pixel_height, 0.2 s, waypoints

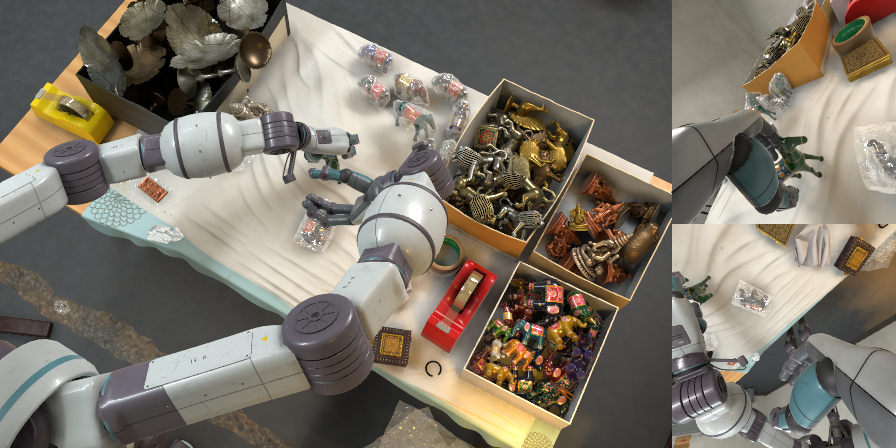R -96 1339 646, -95 0 32, -16 87 -47, 48, tips 22 24 153, 30 92 155, 6 92 155. L -78 1604 867, -5 97 25, -97 1 -23, 55, tips 21 -20 153, 30 -95 155, 6 -96 154. Camera 1680, -4 92 39, 100 4 0

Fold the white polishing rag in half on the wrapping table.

R315188341499500499499t500500500i500502500m500500500 L330151106500500500501t500500500i500500500m500500500
